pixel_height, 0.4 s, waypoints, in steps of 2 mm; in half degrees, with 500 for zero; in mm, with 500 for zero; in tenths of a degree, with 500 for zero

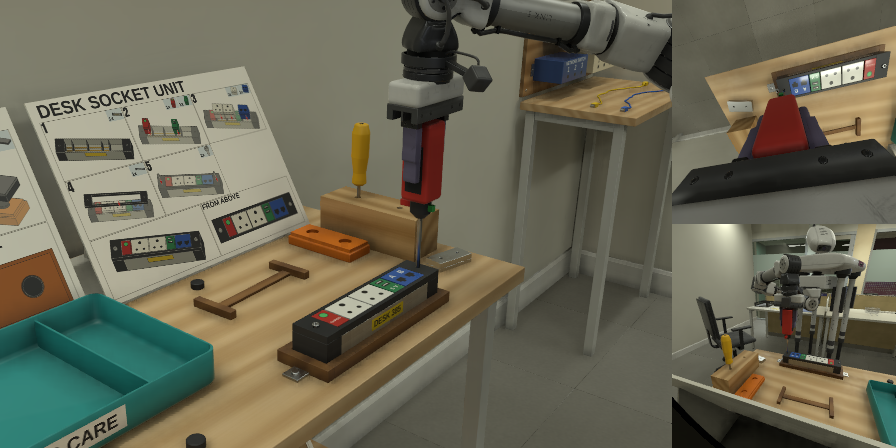R 117 288 978, -1 100 1, -63 0 -78, 42. Base. Camera 1281, 0 35 94, 100 -1 0

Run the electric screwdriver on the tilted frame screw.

R421172493500500500491
